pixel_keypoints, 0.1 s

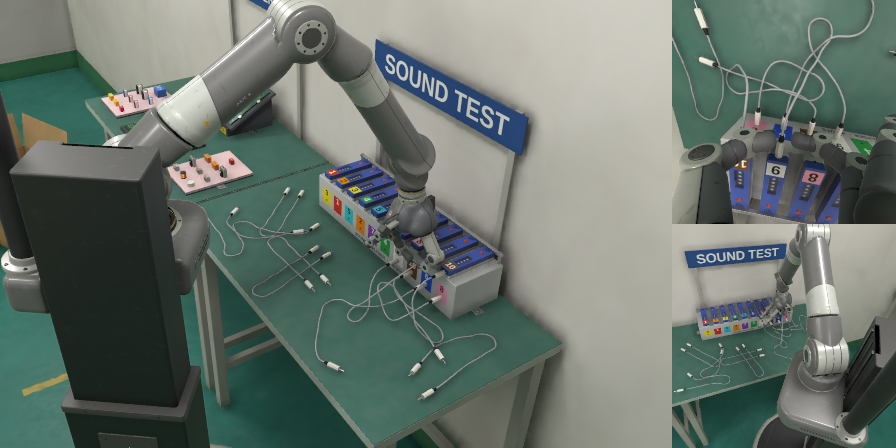R 181 89 1626, 9 83 54, -63 -37 68, 17, tips 0 -21 158, 30 124 157, 0 19 160, -30 122 160. Base. Camera 1912, 1 -82 -57

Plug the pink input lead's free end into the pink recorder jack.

R571484486580557484568545488t500499501i500501500m500500500r500504496 B500500500
